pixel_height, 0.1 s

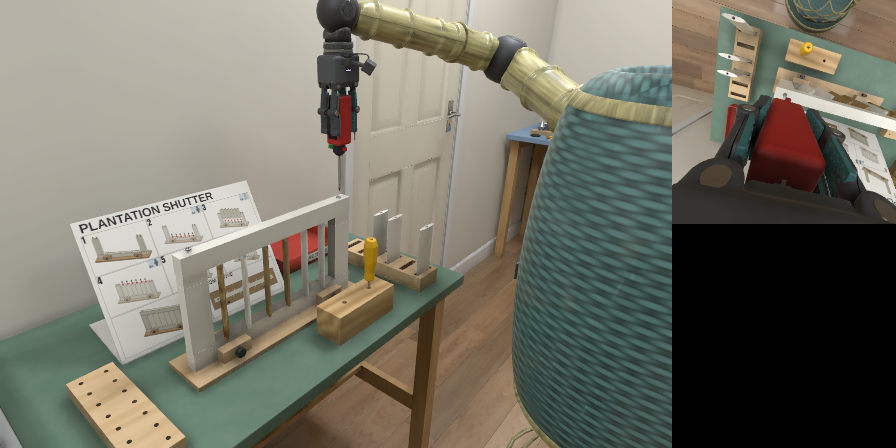R 8 193 1033, 2 100 1, -69 2 -73, 42. Base. Camera 623, 0 39 92, 100 0 0

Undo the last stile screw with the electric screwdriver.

R338128420500499500490 B500500500
